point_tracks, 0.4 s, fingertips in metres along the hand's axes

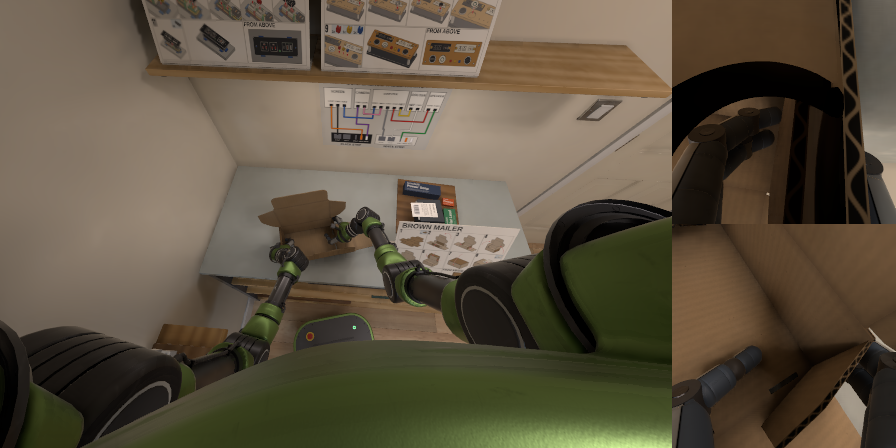R -36 26 1051, -64 -9 76, 27 -95 12, 54, tips 0 -28 143, 12 44 146, -12 43 147. L -237 88 1017, -11 -26 96, -97 24 -4, 8, tips 0 13 144, 12 -10 145, -12 -15 144. Base. Camera 966, 0 -47 -88
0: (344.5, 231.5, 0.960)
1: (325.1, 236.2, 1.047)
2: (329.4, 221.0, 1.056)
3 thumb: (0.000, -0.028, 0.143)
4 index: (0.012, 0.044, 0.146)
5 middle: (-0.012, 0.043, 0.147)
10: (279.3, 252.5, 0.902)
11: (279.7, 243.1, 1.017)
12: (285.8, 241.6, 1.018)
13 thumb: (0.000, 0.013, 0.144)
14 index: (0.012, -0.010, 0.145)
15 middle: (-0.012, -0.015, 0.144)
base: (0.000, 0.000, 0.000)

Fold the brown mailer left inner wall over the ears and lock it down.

0: (343.9, 233.2, 0.967)
1: (324.9, 238.1, 1.055)
2: (329.4, 222.2, 1.064)
3 thumb: (0.000, -0.037, 0.145)
4 index: (0.012, 0.038, 0.146)
5 middle: (-0.012, 0.038, 0.147)
10: (280.5, 254.5, 0.911)
11: (280.7, 244.8, 1.025)
12: (285.2, 243.9, 1.027)
13 thumb: (0.000, -0.007, 0.135)
14 index: (0.012, 0.001, 0.140)
15 middle: (-0.012, -0.005, 0.141)
